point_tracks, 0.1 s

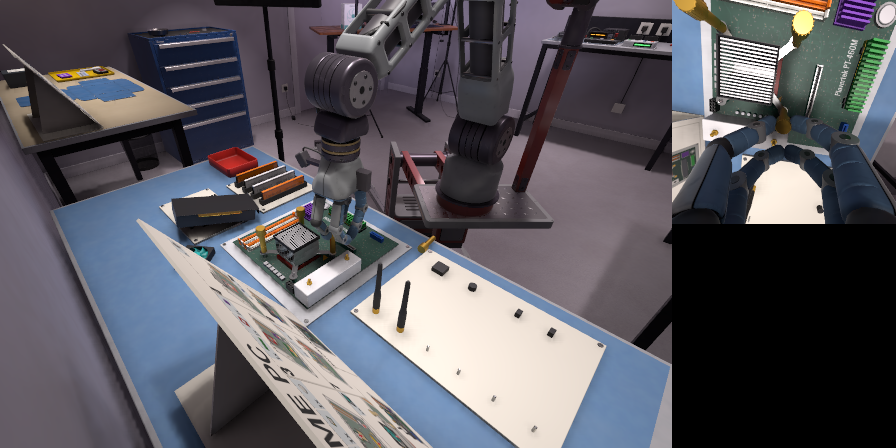R 8 15 599, 0 81 58, 58 -48 66, 12, tips 19 -14 147, 18 14 147, -18 6 144, -18 -7 144. Base. Camera 439, -1 -81 -59
0: (339.6, 171.0, 0.529)
1: (334.1, 235.6, 0.588)
2: (344.3, 226.8, 0.609)
3: (0.019, -0.014, 0.147)
4: (0.018, 0.014, 0.147)
5: (-0.018, 0.006, 0.144)
6: (-0.018, -0.007, 0.144)
base: (0.000, 0.000, 0.000)

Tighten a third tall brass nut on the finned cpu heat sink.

0: (339.8, 171.0, 0.529)
1: (336.4, 234.0, 0.592)
2: (342.4, 228.4, 0.605)
3: (0.019, -0.012, 0.146)
4: (0.018, 0.011, 0.146)
5: (-0.018, 0.005, 0.144)
6: (-0.018, -0.006, 0.143)
